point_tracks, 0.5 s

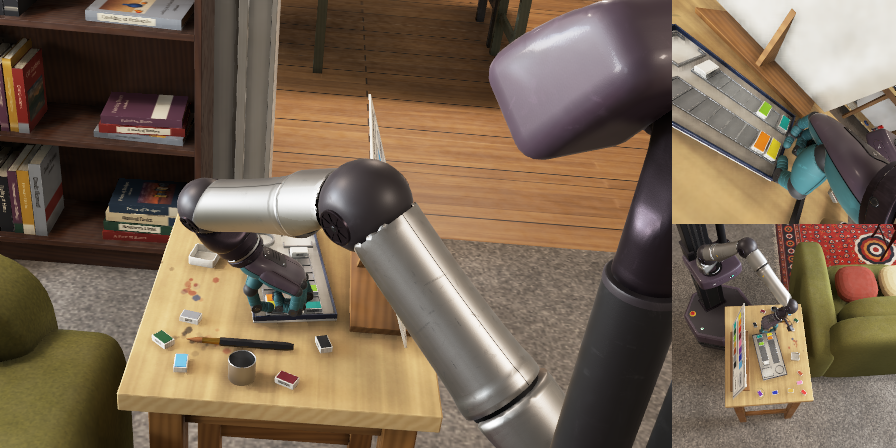R -90 140 1303, -9 85 52, 98 -1 19, 4, tips 18 33 106, 18 61 108, 6 43 74, -10 40 66, -22 39 60. Base. Camera 818, 9 -85 -52
0: (281.4, 249.0, 1.240)
1: (269.5, 313.5, 1.300)
2: (284.9, 313.0, 1.305)
3: (0.018, 0.033, 0.106)
4: (0.018, 0.061, 0.108)
5: (0.006, 0.043, 0.074)
6: (-0.010, 0.040, 0.066)
7: (-0.022, 0.039, 0.060)
base: (0.000, 0.000, 0.000)

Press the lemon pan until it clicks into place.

0: (281.2, 244.0, 1.241)
1: (269.2, 308.8, 1.302)
2: (284.8, 308.2, 1.306)
3: (0.018, 0.032, 0.106)
7: (-0.021, 0.039, 0.060)
